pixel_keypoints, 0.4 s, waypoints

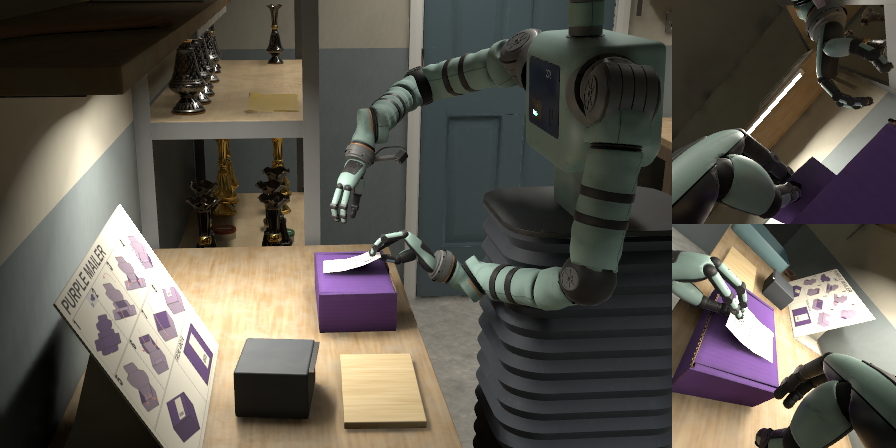R 24 -18 1764, -9 95 29, -51 21 -83, 32, tips 13 17 104, 18 62 105, 3 62 105. L 76 59 1639, -97 25 1, 24 92 30, 0, tips 12 -37 103, 18 -42 105, 4 -44 104. Base. Camera 1452, 0 -95 -30

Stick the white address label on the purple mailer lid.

R516402500516482500504490500t500500500i500500500m500501501 L598521499539554500537536499t504469480i497528482m500512493 B500500500
